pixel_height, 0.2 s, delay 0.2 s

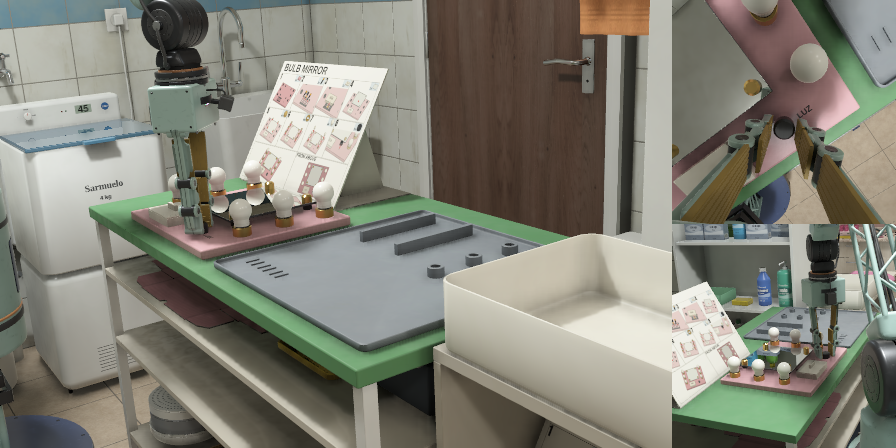R -273 382 1442, 0 100 0, -21 0 -98, 34. Base. Camera 430, -2 27 96, 100 7 0

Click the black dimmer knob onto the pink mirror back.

R197212057500500500508 B500500500
